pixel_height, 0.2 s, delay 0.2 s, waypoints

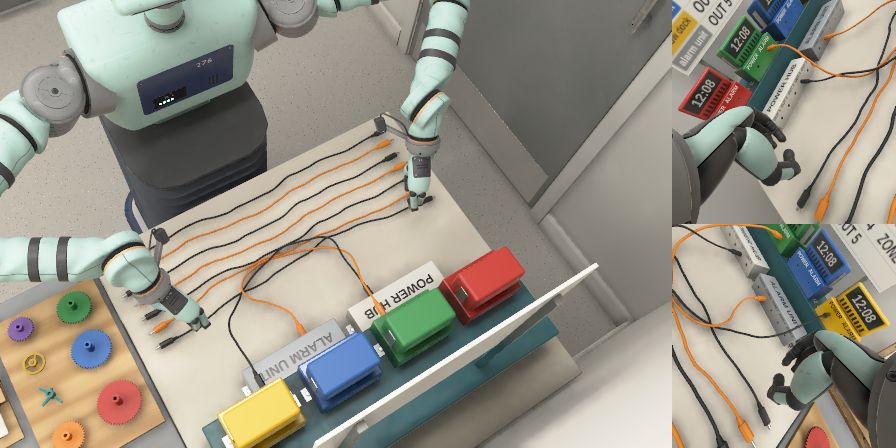R -171 1202 351, -2 100 2, 82 3 -57, 7, tips 15 25 90, 15 53 91, 5 37 62. L 240 1195 607, -2 100 2, -13 -2 99, 6, tips 15 -26 90, 15 -53 91, 5 -36 62. Base. Camera 1290, 7 91 41, 100 -8 0

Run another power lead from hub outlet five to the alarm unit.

R164333063500536501501t500500500i500500500m500500500 L428185065501463500501t500501500i500500500m500500500 B500500500
